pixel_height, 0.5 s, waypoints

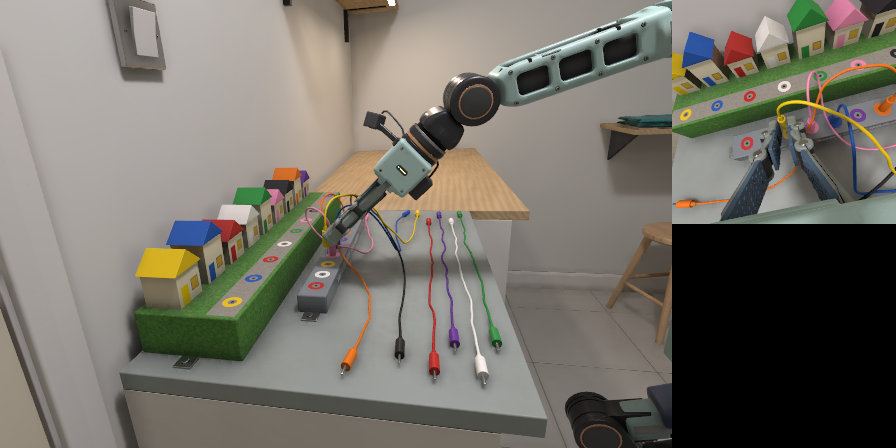R -10 213 614, -70 70 14, 21 2 98, 10. Base. Camera 303, -2 31 95, 100 5 0

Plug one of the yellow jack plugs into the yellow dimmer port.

R336236081500500500490 B500500500
